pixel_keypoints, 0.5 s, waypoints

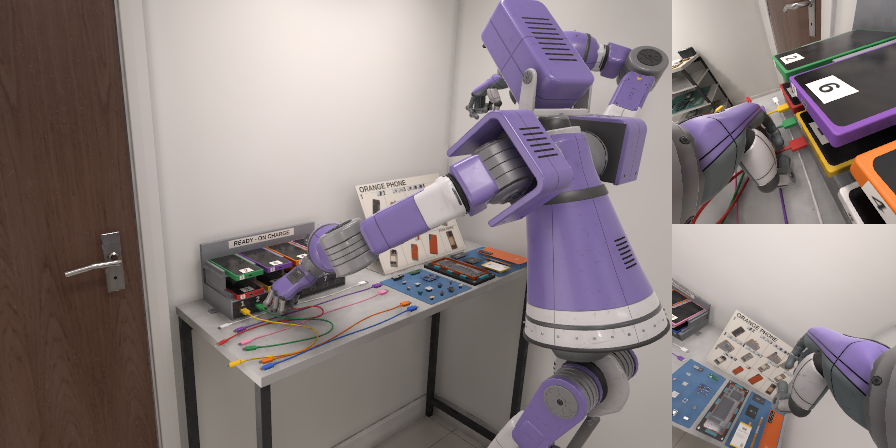R 431 -303 1458, -1 96 27, -63 -22 74, 11, tips 17 28 106, 17 66 108, 6 43 74, -10 40 66. L -144 225 1300, -21 83 52, 77 -19 62, 9, tips 17 -30 107, 18 -64 108, 6 -44 74, -10 -40 66. Base. Camera 1428, 1 -96 -27

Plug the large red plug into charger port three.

R648282500650346498639345502t500500499i500500500m500500500r500500501 L451573501447624499441627503t501495500i501507500m499500500r500500500 B500500500
